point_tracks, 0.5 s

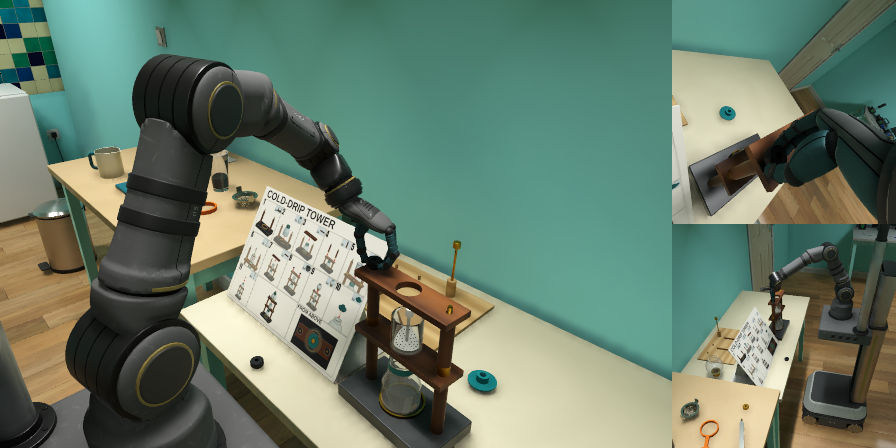R 66 61 821, 1 90 44, 87 21 -45, 22, tips 12 21 105, 18 56 106, 4 56 105. Base. Camera 708, -1 -90 -44
0: (375.8, 193.8, 0.768)
1: (363.0, 255.7, 0.831)
2: (385.0, 261.7, 0.812)
3: (0.012, 0.021, 0.105)
4: (0.018, 0.056, 0.106)
5: (0.004, 0.056, 0.105)
base: (0.000, 0.000, 0.000)

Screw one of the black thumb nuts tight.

0: (374.5, 194.0, 0.770)
1: (373.1, 255.1, 0.834)
2: (372.6, 263.2, 0.810)
3: (0.014, 0.029, 0.103)
4: (0.017, 0.051, 0.104)
5: (0.004, 0.056, 0.104)
